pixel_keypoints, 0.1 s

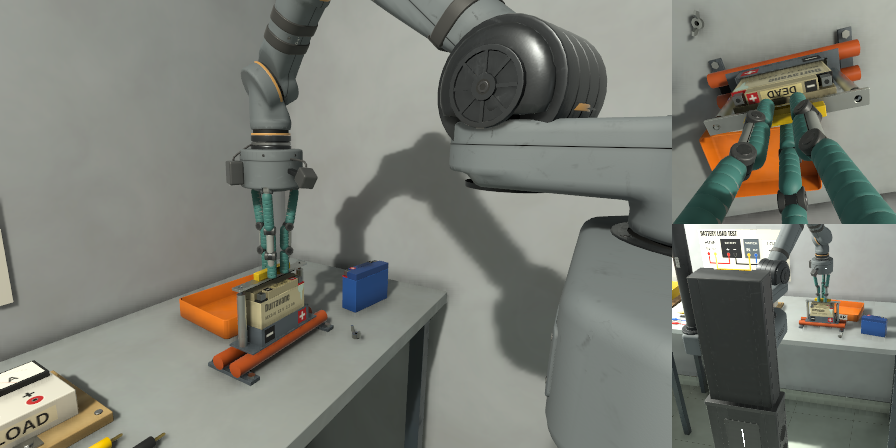R -105 73 687, -1 98 21, -6 21 -98, 20. Base. Camera 1167, 1 -98 -21

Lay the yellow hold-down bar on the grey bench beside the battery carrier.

R442443475445547463442553489 B500500500
